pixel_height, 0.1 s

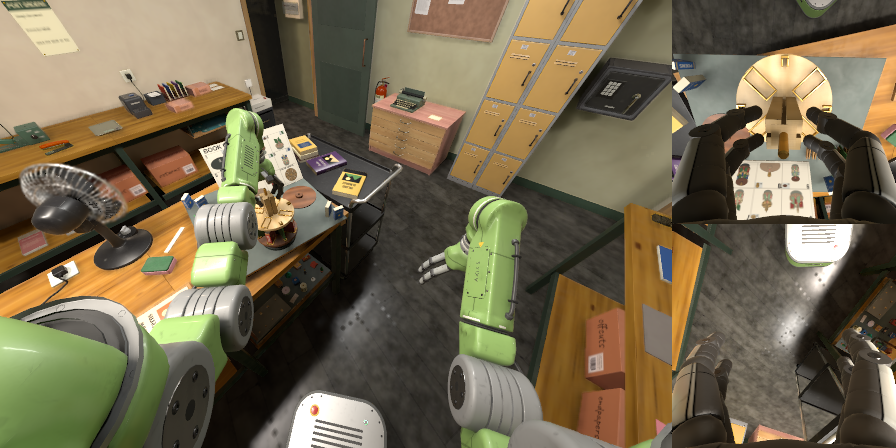R 319 577 306, 0 100 0, -98 0 17, 126, tips 18 -74 147, 18 74 147, -18 74 147, -18 -74 147. L -243 525 595, 0 100 1, -80 1 -60, 48, tips 19 32 146, 18 -32 146, -18 -32 146, -18 32 146. Base. Head 10 48. Camera 792, 0 75 67, 100 0 0

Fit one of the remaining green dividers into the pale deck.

R448278215 L265195275500500500501t500500500i500500500m500500500r500500500 B500500500
